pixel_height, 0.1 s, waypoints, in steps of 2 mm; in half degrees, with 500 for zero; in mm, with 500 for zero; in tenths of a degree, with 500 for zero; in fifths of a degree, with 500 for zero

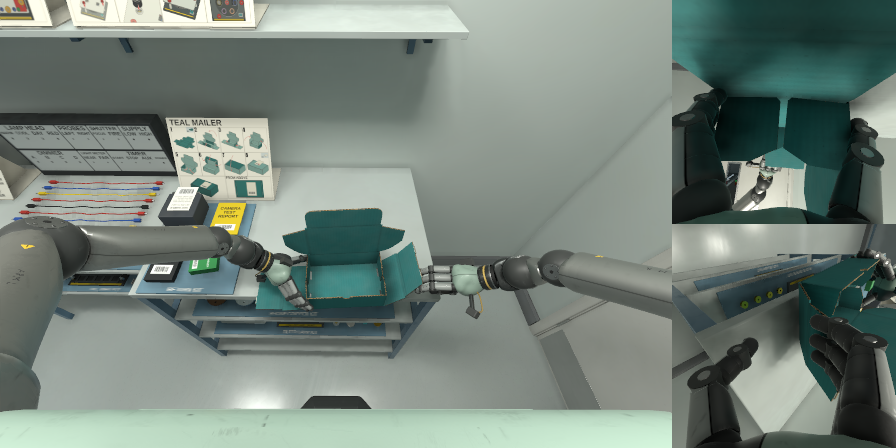R 258 713 329, -70 69 17, -70 -71 -1, 58, tips 0 -39 145, 23 37 147, 0 36 146, -23 39 147. L -83 758 366, 71 70 -5, 5 2 100, 126, tips 0 83 141, 23 -69 147, 0 -81 143, -23 -86 139. Base. Head 0 52. Camera 1639, 0 79 61, 100 0 0

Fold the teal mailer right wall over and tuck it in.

R426282464500500500501t500500500i500500500m500500500r500499500 L308282439500501500499t500499500i500499500m500501500r500500499 B500500500 E496500
